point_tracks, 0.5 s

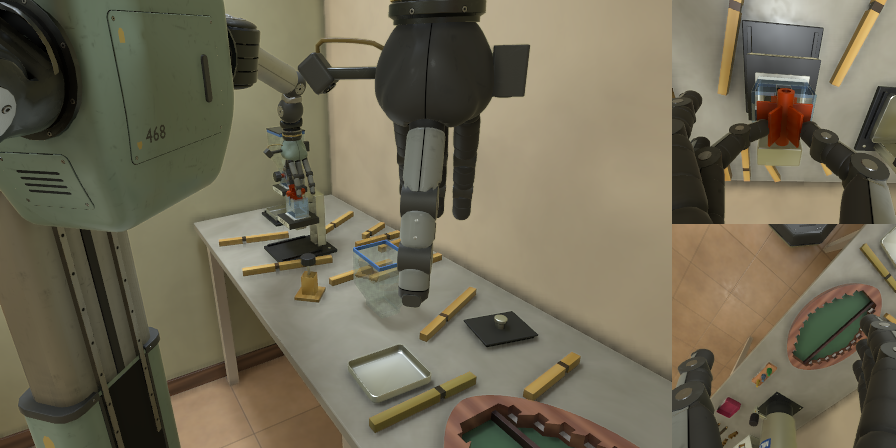R 69 6 350, 3 93 37, 28 -37 89, 126, tips 0 -75 145, 23 74 147, 0 74 147, -23 74 147. L -129 -126 1465, 2 91 41, -49 -35 80, 25, tips 0 23 145, 23 -78 145, 0 -19 146, -23 -78 145. Base. Camera 1441, -4 -93 -38
0: (433.1, 64.1, 0.305)
1: (413.3, 276.8, 0.285)
2: (434.5, 200.0, 0.415)
3: (0.000, -0.075, 0.145)
4: (0.023, 0.074, 0.147)
5: (0.000, 0.074, 0.147)
6: (-0.023, 0.074, 0.147)
10: (291.9, 146.2, 1.415)
11: (291.4, 181.3, 1.483)
12: (297.2, 185.2, 1.447)
13: (0.000, 0.023, 0.145)
14: (0.023, -0.078, 0.145)
15: (0.000, -0.019, 0.146)
16: (-0.023, -0.078, 0.145)
base: (0.000, 0.000, 0.000)

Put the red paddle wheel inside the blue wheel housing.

0: (432.8, 64.3, 0.305)
1: (413.2, 277.3, 0.285)
2: (434.5, 200.1, 0.415)
10: (292.1, 150.4, 1.419)
11: (292.5, 185.9, 1.481)
12: (296.5, 188.6, 1.457)
13: (0.000, 0.015, 0.143)
14: (0.023, -0.077, 0.145)
15: (0.000, -0.008, 0.142)
